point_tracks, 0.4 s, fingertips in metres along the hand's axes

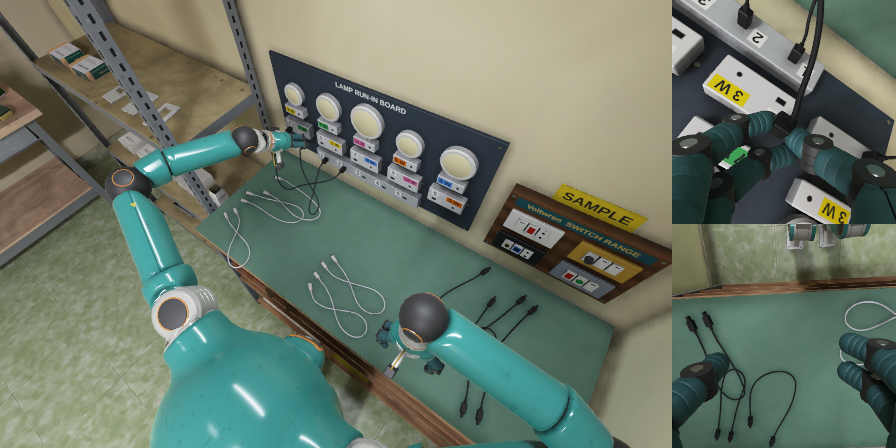R 148 268 701, 7 55 83, -79 -47 38, 80, tips 0 -49 146, 12 47 146, -12 47 146. L -112 -260 1094, 56 -15 81, -82 3 57, 0, tips 0 10 145, 12 -14 147, -12 3 143. Base. Camera 1024, -7 -55 -83
0: (413.1, 336.7, 0.601)
1: (427.9, 367.7, 0.682)
2: (385.9, 337.8, 0.720)
3 thumb: (0.000, -0.049, 0.146)
4 index: (0.012, 0.047, 0.146)
5 middle: (-0.012, 0.047, 0.146)
10: (274.1, 140.8, 0.996)
11: (298.0, 143.0, 1.099)
12: (302.7, 142.0, 1.088)
13 thumb: (0.000, 0.010, 0.145)
14 index: (0.012, -0.014, 0.147)
15 middle: (-0.012, 0.003, 0.143)
base: (0.000, 0.000, 0.000)

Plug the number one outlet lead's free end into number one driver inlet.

0: (413.2, 336.6, 0.601)
1: (428.0, 367.6, 0.682)
2: (385.8, 337.6, 0.720)
4 index: (0.012, 0.048, 0.146)
5 middle: (-0.012, 0.048, 0.146)
10: (274.6, 141.1, 0.999)
11: (298.3, 143.4, 1.102)
12: (303.0, 142.4, 1.091)
13 thumb: (0.000, -0.007, 0.137)
14 index: (0.012, 0.012, 0.134)
15 middle: (-0.012, 0.009, 0.139)
